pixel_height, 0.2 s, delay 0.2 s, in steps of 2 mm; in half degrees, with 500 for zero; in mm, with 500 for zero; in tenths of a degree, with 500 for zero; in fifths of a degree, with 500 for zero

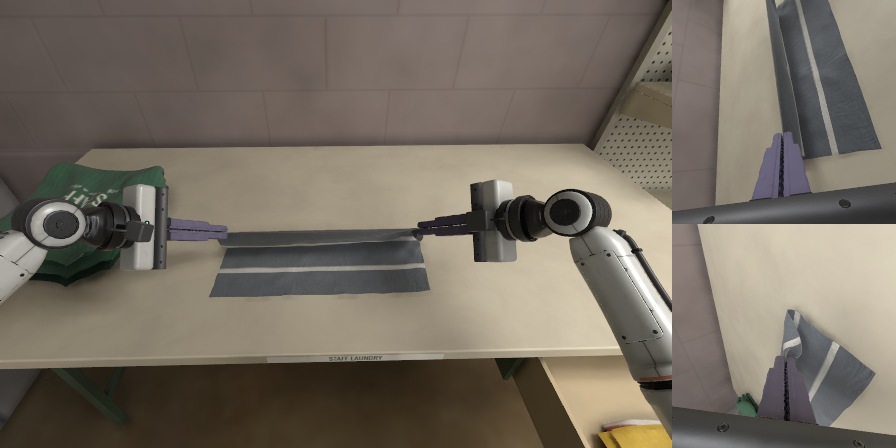R 179 424 493, -54 60 59, 2 71 -71, 2. L -228 418 474, 51 60 61, 2 70 -71, 2. Base. Head 0 40. Camera 1336, 0 64 77, 100 0 0

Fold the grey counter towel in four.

R426244445497500500498 L217249447498500500498 E500499
